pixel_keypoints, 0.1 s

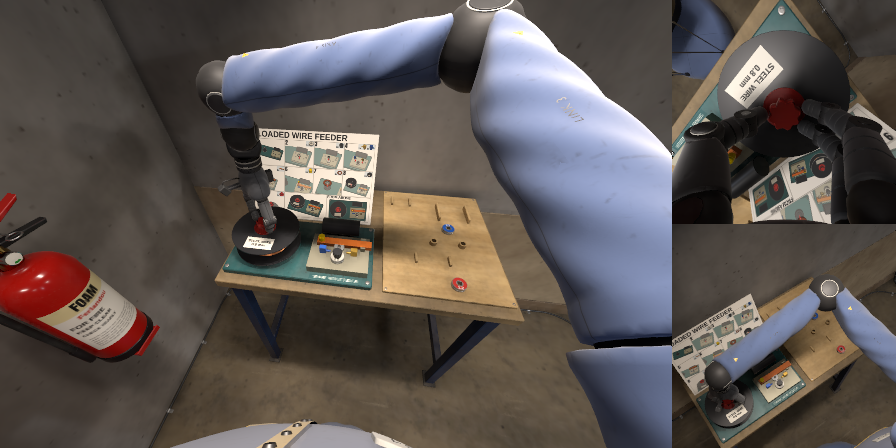R -209 -12 720, -1 71 71, -54 -59 59, 42, tips 0 -33 176, 15 33 178, -15 30 178. Camera 614, 0 -71 -71

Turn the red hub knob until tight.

R419442500433504496423482504t500495500i500505500m500506500
